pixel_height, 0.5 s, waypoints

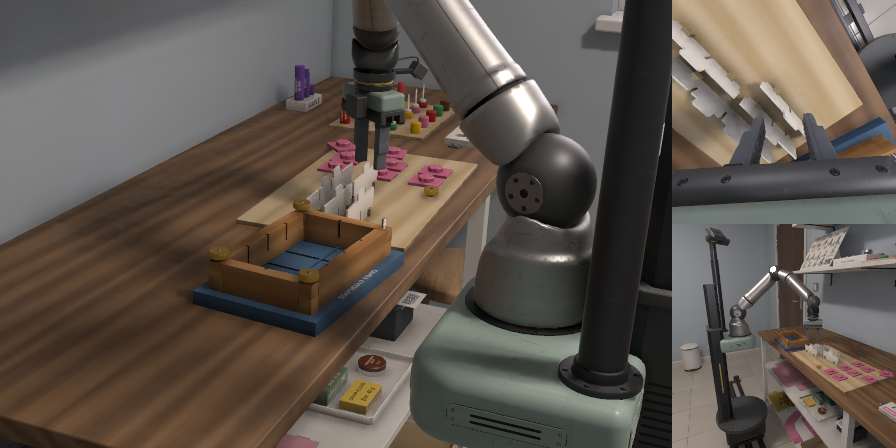R 77 523 1685, 0 100 -1, 57 -1 -82, 42. Base. Camera 639, 1 36 93, 100 -4 0

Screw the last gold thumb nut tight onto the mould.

R412144117500394501500 B500500500
